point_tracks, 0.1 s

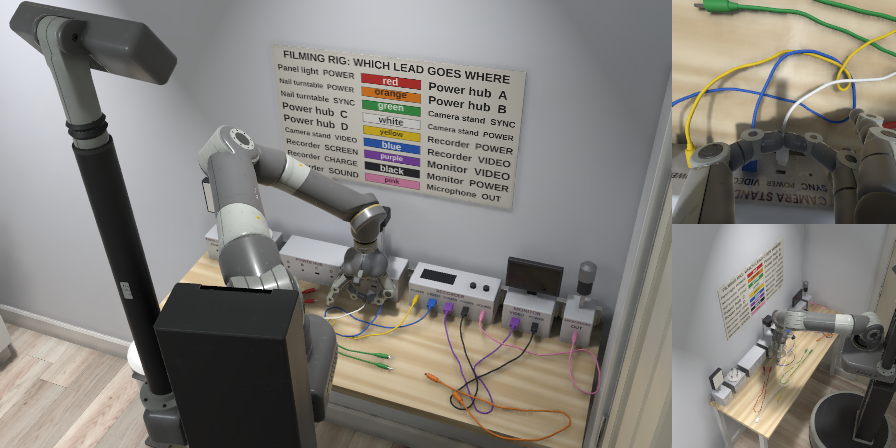R 82 202 1874, 5 82 57, -95 -15 29, 0, tips 0 -12 158, 30 94 176, 0 8 161, -30 95 176. Base. Camera 1312, -6 -81 -59
0: (365.0, 263.6, 1.805)
1: (369.6, 300.1, 1.871)
2: (362.4, 298.7, 1.877)
3: (0.000, -0.012, 0.158)
4: (0.030, 0.094, 0.176)
5: (0.000, 0.008, 0.161)
6: (-0.030, 0.095, 0.176)
base: (0.000, 0.000, 0.000)

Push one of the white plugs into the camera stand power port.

0: (362.6, 263.0, 1.807)
1: (369.8, 299.7, 1.870)
2: (362.6, 298.6, 1.876)
3: (0.000, -0.004, 0.153)
4: (0.030, 0.095, 0.176)
5: (0.000, -0.006, 0.151)
